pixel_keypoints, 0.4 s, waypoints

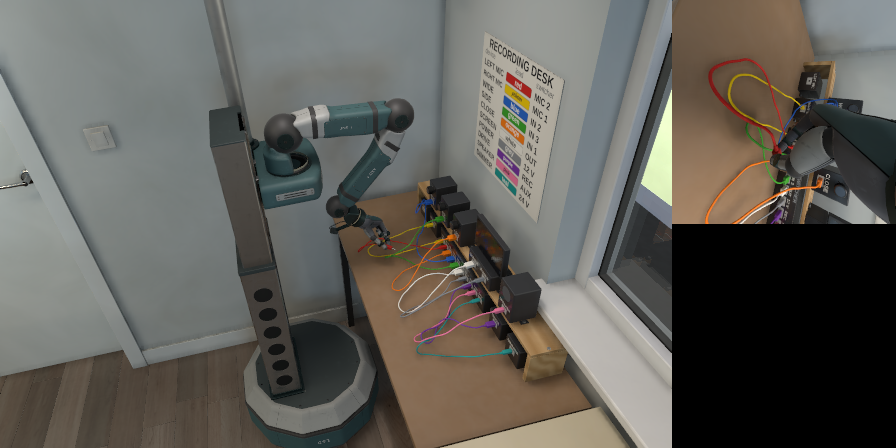R 174 72 1751, 56 83 5, 55 -42 72, 0, tips 15 37 124, 16 59 125, 7 45 62. Base. Camera 1219, -9 -79 -60

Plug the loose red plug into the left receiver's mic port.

R526470529547508538548506534t501505499i500495499m500500501 B500500500
